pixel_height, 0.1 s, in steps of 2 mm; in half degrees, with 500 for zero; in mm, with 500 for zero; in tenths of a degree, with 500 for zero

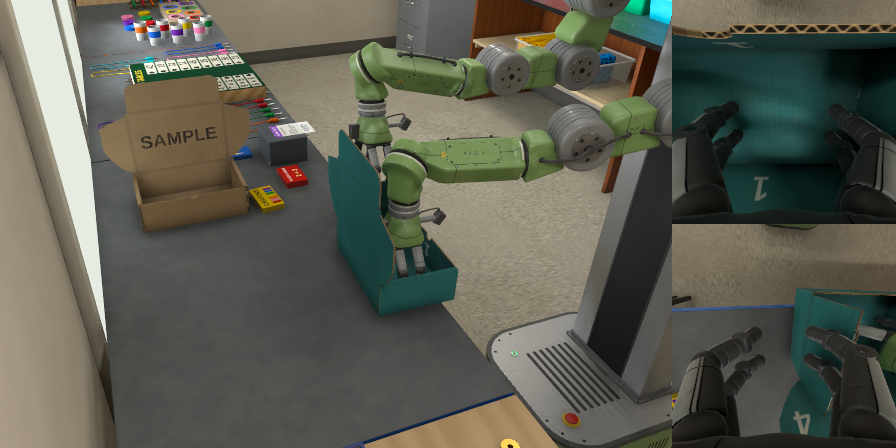R 84 652 1175, 4 98 -20, 38 -20 -90, 48, tips 19 -32 147, 18 32 147, -18 32 147, -18 -32 147. L 128 757 979, -1 100 0, 29 0 -96, 101, tips 18 58 146, 18 -59 147, -18 -58 146, -18 59 146. Base. Camera 1534, 0 55 84, 100 0 0

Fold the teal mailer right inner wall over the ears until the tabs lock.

R373184442505508497501t500500500i500500501m500501500r500500500 L398279380500500499485t500500500i500506502m500500500r500489502 B500500500
